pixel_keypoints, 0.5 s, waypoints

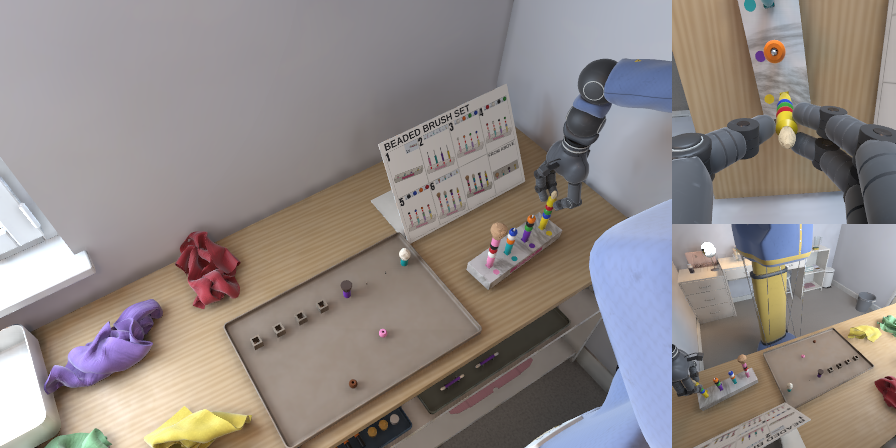R 550 -65 1404, 5 61 79, -39 -72 58, 14, tips 0 -19 175, 15 17 176, -15 17 176. Base. Camera 1258, -6 -61 -79

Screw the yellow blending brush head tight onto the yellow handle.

R728410500724461504707457496t500497502i500503501m500504502 B500500500
